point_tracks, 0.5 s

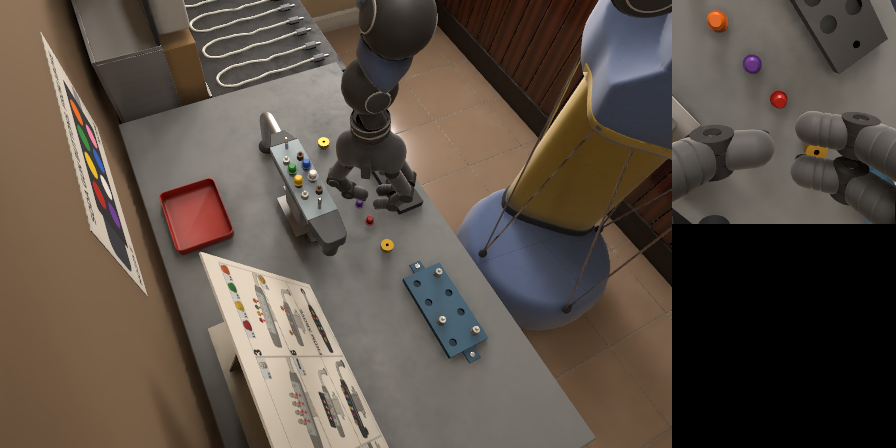R 65 -47 818, 8 53 85, 97 14 -18, 11, tips 0 -18 159, 15 16 160, -15 16 160. Base. Camera 769, 6 -50 -86
0: (369.9, 154.5, 0.717)
1: (362.2, 196.2, 0.821)
2: (379.1, 198.5, 0.816)
3: (0.000, -0.018, 0.159)
4: (0.015, 0.016, 0.160)
5: (-0.015, 0.016, 0.160)
base: (0.000, 0.000, 0.000)

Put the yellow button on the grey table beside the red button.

0: (321.1, 117.8, 0.646)
1: (321.4, 166.2, 0.753)
2: (337.5, 172.2, 0.743)
3: (0.000, -0.017, 0.159)
5: (-0.015, 0.016, 0.159)
